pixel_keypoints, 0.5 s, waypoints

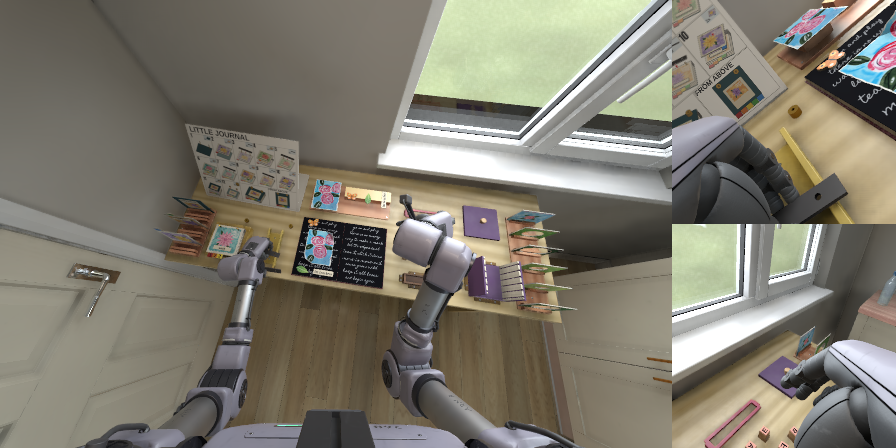R 234 -10 618, -8 -6 100, 98 -16 7, 96, tips 15 -12 123, 26 105 124, 5 106 125, -16 106 122, -40 102 103. L -280 115 918, 1 34 94, -24 91 -33, 15, tips 15 -32 124, 22 -61 126, 5 -62 125, -11 -40 63, -27 -38 57. Base. Camera 1722, 0 -37 -93

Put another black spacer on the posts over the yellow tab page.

R608497500 L401504434412523445414515440t501490497i499507498m500505499r500500495l500500497 B500500500
